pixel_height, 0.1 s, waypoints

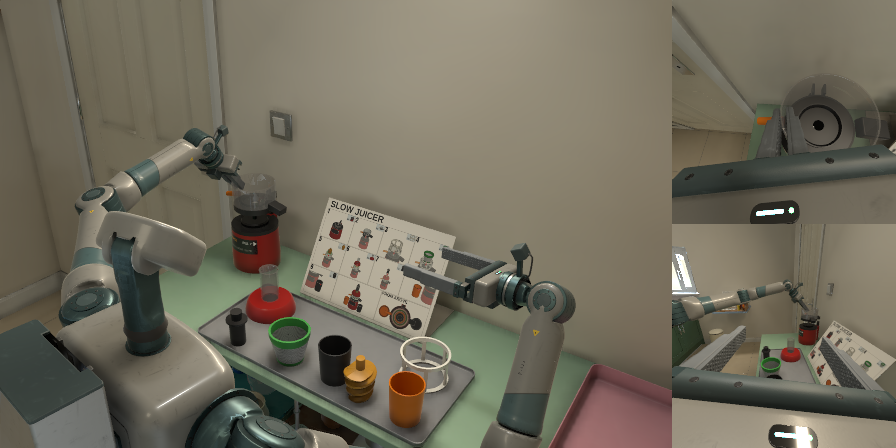R 195 652 1091, -74 7 66, 67 14 73, 128. L -302 790 1789, 29 74 60, 91 -3 -40, 9. Camera 1057, 0 46 89, 100 -1 0

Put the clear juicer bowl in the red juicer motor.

R429261406500500500500 L237183267500500500491
